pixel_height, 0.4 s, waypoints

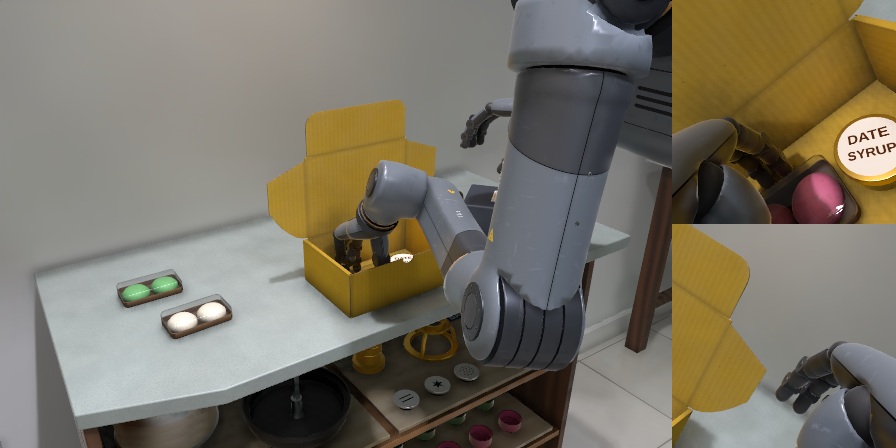R 260 326 1017, -34 92 18, -57 -36 74, 66, tips 17 5 124, 27 88 125, 6 88 125, -16 89 121. L 39 500 893, 1 100 0, 52 -1 -85, 67, tips 17 -5 124, 27 -88 125, 6 -89 125, -13 -40 63. Base. Camera 522, -1 41 91, 100 2 0

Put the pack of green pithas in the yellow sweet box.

R485152196t500500499i501501501m500500500r500500500 L364268035500501500501t500500500i500500500m500499500r500500503 B500500500
